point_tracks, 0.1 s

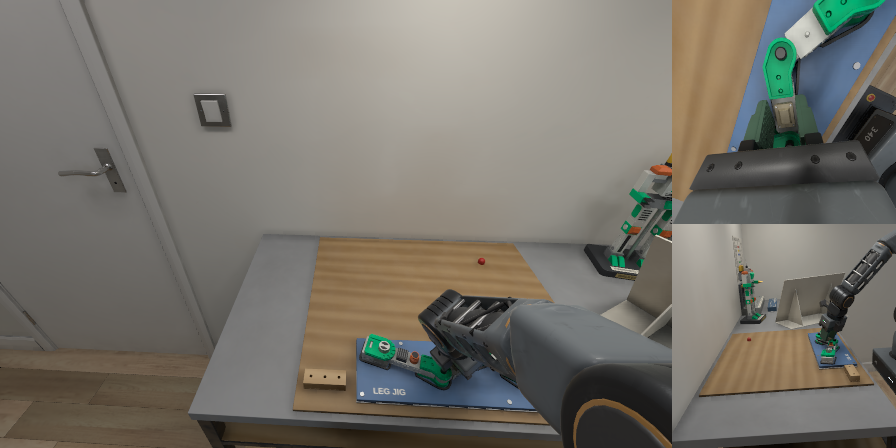R 247 265 597, 38 62 69, 49 50 -72, 29. Base. Camera 622, 0 -82 -57
0: (452.8, 334.7, 0.514)
1: (450.0, 346.9, 0.615)
2: (469.4, 367.1, 0.579)
base: (0.000, 0.000, 0.000)

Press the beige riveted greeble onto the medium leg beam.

0: (452.6, 334.9, 0.514)
1: (449.1, 346.0, 0.616)
2: (470.4, 368.3, 0.578)
